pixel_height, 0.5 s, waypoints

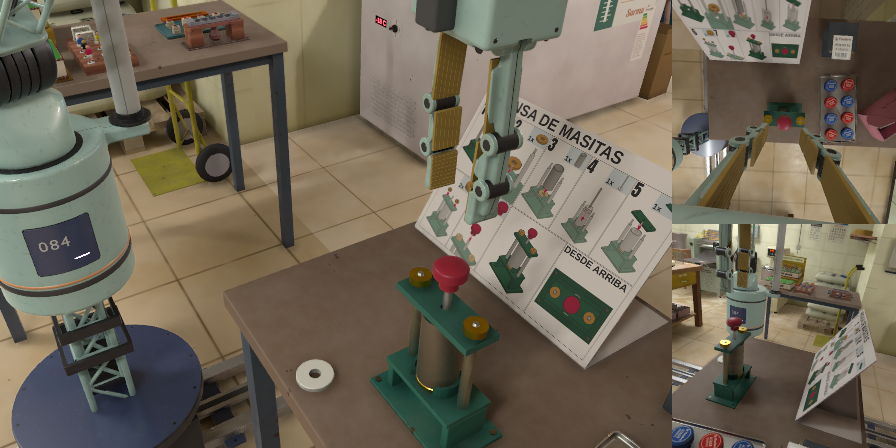R 128 337 551, 0 100 0, 42 0 -91, 62. Camera 703, 0 58 82, 100 1 0

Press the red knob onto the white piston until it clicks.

done
